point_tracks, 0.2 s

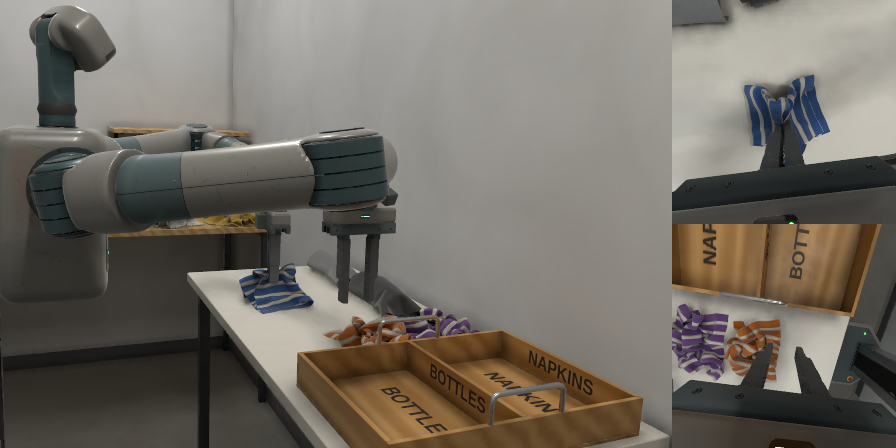R 37 132 1198, -4 99 16, -92 3 -40, 41. L -156 130 1585, -4 99 16, 34 16 -93, 3. Base. Camera 445, 4 -99 -16
0: (357.9, 230.4, 1.179)
1: (369.6, 292.7, 1.210)
2: (340.1, 295.1, 1.186)
10: (273.2, 227.8, 1.566)
11: (273.0, 276.9, 1.574)
12: (270.6, 274.6, 1.596)
base: (0.000, 0.000, 0.000)

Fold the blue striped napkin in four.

0: (357.9, 230.7, 1.179)
1: (369.6, 292.9, 1.210)
2: (340.1, 295.3, 1.186)
10: (273.3, 226.6, 1.566)
11: (273.2, 275.9, 1.573)
12: (270.5, 273.4, 1.597)
